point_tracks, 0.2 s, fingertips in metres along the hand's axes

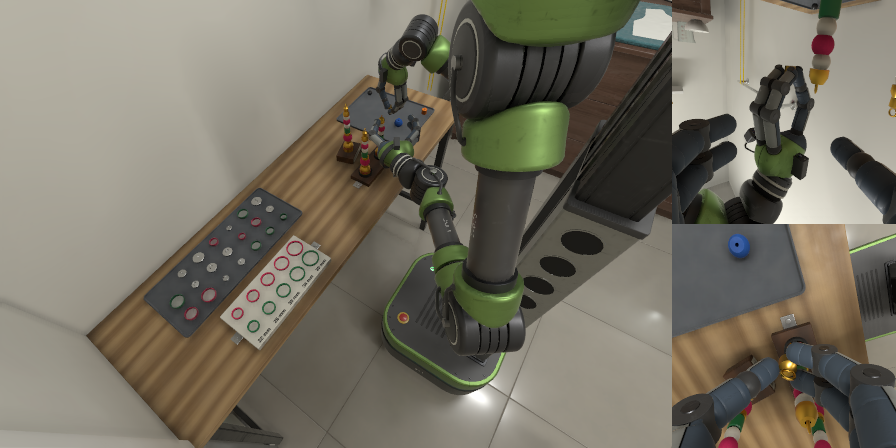R 163 -354 999, 7 56 83, 66 60 -46, 6, tips 0 -12 145, 12 10 147, -12 11 147. L 158 -274 906, 6 -83 55, -99 -1 10, 71, tips 0 45 146, 12 -44 146, -12 -43 147. Base. Camera 1629, -8 -56 -82
0: (392.1, 67.5, 0.900)
1: (386.1, 103.4, 1.005)
2: (392.5, 107.1, 0.993)
3 thumb: (0.000, -0.012, 0.145)
4 index: (0.012, 0.010, 0.147)
5 middle: (-0.012, 0.011, 0.147)
10: (394.8, 153.9, 0.839)
11: (376.3, 122.8, 0.910)
12: (410.1, 122.0, 0.901)
13 thumb: (0.000, 0.045, 0.146)
14 index: (0.012, -0.044, 0.146)
15 middle: (-0.012, -0.043, 0.147)
base: (0.000, 0.000, 0.000)

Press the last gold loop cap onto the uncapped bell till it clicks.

0: (385.2, 59.9, 0.851)
1: (380.1, 98.8, 0.955)
2: (386.1, 102.3, 0.944)
3 thumb: (0.000, -0.011, 0.144)
4 index: (0.012, 0.009, 0.146)
5 middle: (-0.012, 0.010, 0.146)
10: (394.7, 153.8, 0.839)
11: (376.3, 122.7, 0.910)
12: (410.2, 122.0, 0.901)
13 thumb: (0.000, 0.044, 0.146)
14 index: (0.012, -0.043, 0.146)
